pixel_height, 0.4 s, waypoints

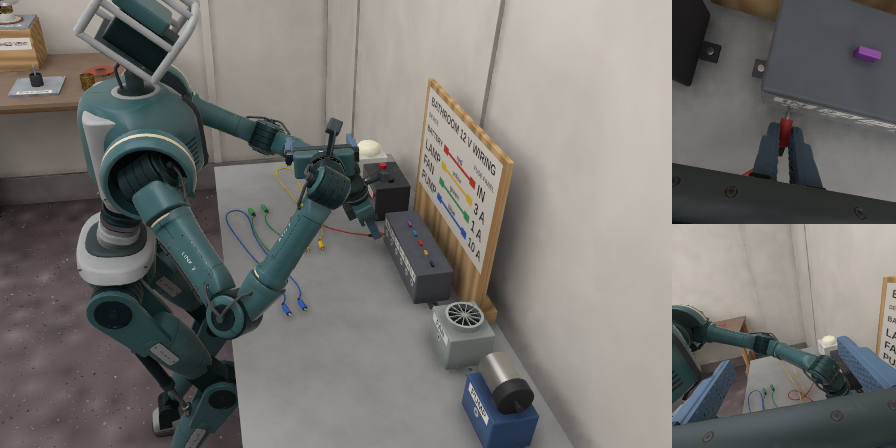R -18 545 1112, -10 7 99, 99 -5 10, 110. L 129 906 1321, 42 90 7, 22 -3 -98, 11. Base. Camera 957, 2 56 83, 100 -3 0

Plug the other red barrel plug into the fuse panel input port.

R319141412 L378231052500500500489
